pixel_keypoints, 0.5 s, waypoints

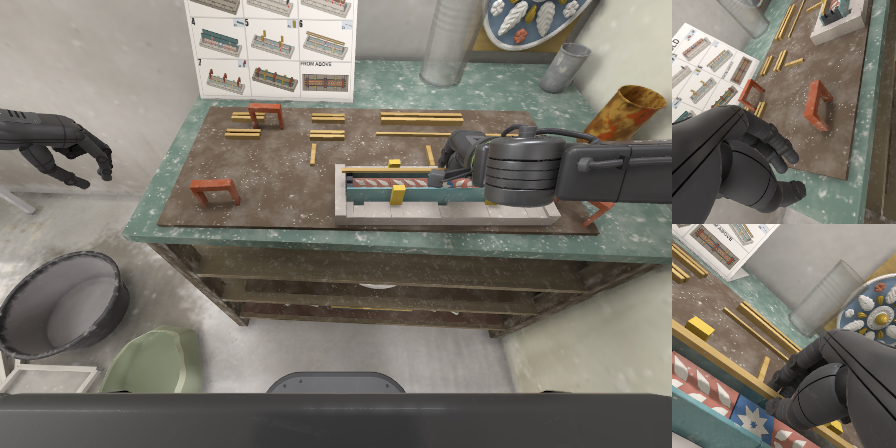R 198 -98 500, 1 30 95, 8 -95 30, 2, tips 12 32 104, 20 45 106, 6 47 105, -9 35 47, -18 35 42. L -358 -69 411, 0 56 83, -71 58 -39, 15, tips 12 -25 105, 20 -53 106, 5 -53 105, -9 -34 55, -18 -33 50. Base. Head 0 56. Camera 1184, 0 -56 -83

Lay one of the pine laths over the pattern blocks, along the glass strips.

R640359513608426512608415509t502514494i498493497m499494497r500500500l500500500 L180316500t500500500i500500500m500499500r500500500l500500500
